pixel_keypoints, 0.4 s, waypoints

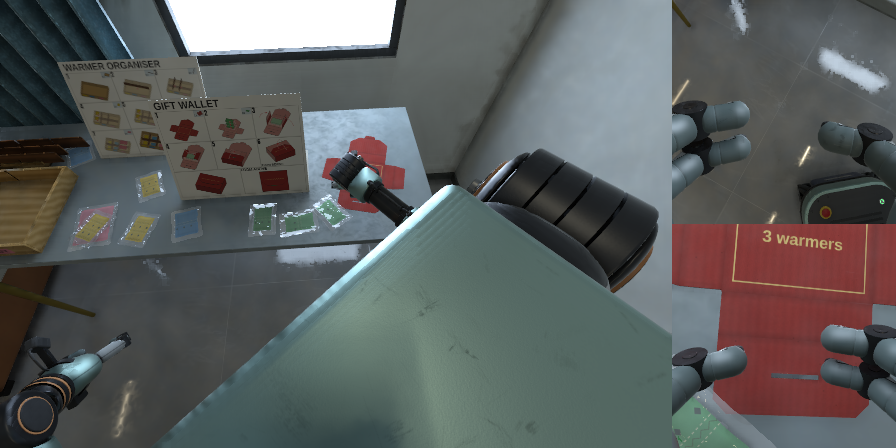R 63 -117 901, 14 2 99, 99 0 -14, 43, tips 0 -31 130, 12 29 131, -12 30 131. L -468 249 565, -29 -2 96, 86 -44 26, 40, tips 0 29 130, 12 -28 131, -12 -28 131. Base. Camera 1548, 0 -50 -87

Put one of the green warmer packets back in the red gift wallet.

R521430515517437512534439511t500501499i500498500m500498500 L229733500284671502248698499t500500500i500500500m500500500 B500500500
